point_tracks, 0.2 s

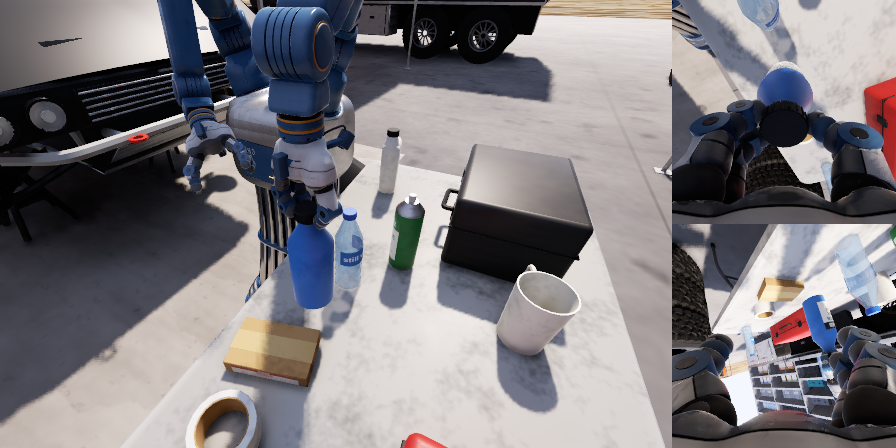R -252 -113 655, 37 91 -17, 93 -38 0, 98, tips 0 -61 116, 15 60 118, -15 60 118. L -44 -24 462, 1 79 61, 69 44 -58, 32, tips 0 30 115, 16 -24 117, -15 -24 117. Camera 1302, 0 -79 -61
0: (203.6, 124.8, 0.675)
1: (195.1, 181.8, 0.655)
2: (245.0, 161.4, 0.655)
3: (0.000, -0.061, 0.116)
4: (0.015, 0.060, 0.118)
5: (-0.015, 0.060, 0.118)
10: (300.6, 131.2, 0.389)
11: (317.8, 214.3, 0.447)
12: (296.3, 200.6, 0.477)
13: (0.000, 0.030, 0.115)
14: (0.016, -0.024, 0.117)
15: (-0.015, -0.024, 0.117)

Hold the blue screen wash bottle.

0: (212.0, 146.1, 0.706)
1: (205.4, 198.1, 0.661)
2: (255.1, 175.1, 0.679)
3: (0.000, -0.062, 0.116)
4: (0.015, 0.061, 0.117)
5: (-0.015, 0.061, 0.117)
10: (278.5, 122.0, 0.413)
11: (292.0, 200.9, 0.474)
12: (283.2, 190.4, 0.499)
13: (0.000, 0.011, 0.106)
14: (0.015, -0.007, 0.109)
15: (-0.014, -0.008, 0.109)
